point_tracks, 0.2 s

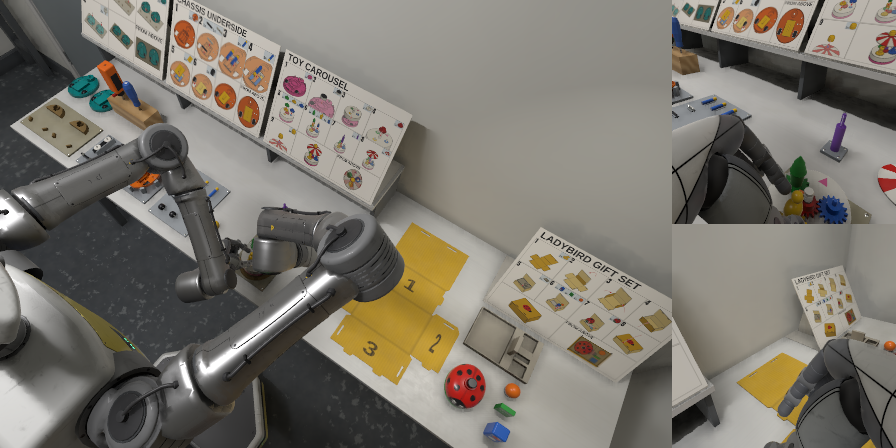R -16 45 1080, 8 -12 99, 99 15 -6, 15, tips 15 29 134, 16 73 136, 7 47 80, -11 44 71. L -261 95 1212, 54 20 82, 36 83 -44, 12, tips 15 -31 134, 17 -70 135, 7 -48 68, -11 -46 62. Base. Camera 2015, 4 -48 -88
0: (324.2, 248.0, 0.961)
1: (322.4, 238.9, 1.081)
2: (335.4, 240.9, 1.079)
3: (0.015, 0.029, 0.134)
4: (0.016, 0.073, 0.136)
5: (0.007, 0.047, 0.080)
6: (-0.011, 0.044, 0.071)
10: (215.6, 249.0, 1.114)
11: (248.6, 259.6, 1.205)
12: (245.7, 250.3, 1.219)
13: (0.015, -0.031, 0.134)
14: (0.017, -0.070, 0.135)
15: (0.007, -0.048, 0.068)
16: (-0.011, -0.046, 0.062)
base: (0.000, 0.000, 0.000)

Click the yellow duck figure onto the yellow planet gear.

0: (324.1, 248.0, 0.961)
1: (322.5, 238.9, 1.081)
2: (335.3, 240.9, 1.079)
3: (0.015, 0.028, 0.134)
4: (0.016, 0.072, 0.136)
10: (209.9, 248.3, 1.098)
11: (243.9, 259.6, 1.188)
12: (240.8, 249.2, 1.204)
13: (0.015, -0.029, 0.134)
14: (0.016, -0.073, 0.135)
15: (0.007, -0.047, 0.076)
16: (-0.011, -0.043, 0.069)
